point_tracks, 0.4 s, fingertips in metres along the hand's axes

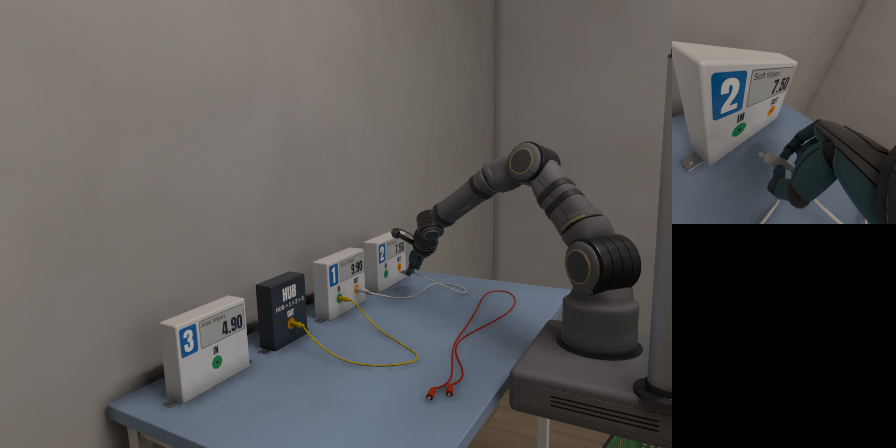R 209 144 1539, -34 88 32, 41 -17 90, 2, tips 14 28 91, 16 47 92, 6 37 53. Base. Camera 489, -5 -98 -18
0: (424.8, 236.8, 1.500)
1: (407.2, 274.7, 1.529)
2: (409.4, 272.7, 1.549)
3 thumb: (0.014, 0.028, 0.091)
4 index: (0.016, 0.047, 0.092)
5 middle: (0.006, 0.037, 0.053)
base: (0.000, 0.000, 0.000)

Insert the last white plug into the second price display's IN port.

0: (418.3, 241.3, 1.532)
1: (399.3, 277.8, 1.557)
2: (402.6, 277.1, 1.574)
3 thumb: (0.015, 0.035, 0.088)
4 index: (0.017, 0.040, 0.088)
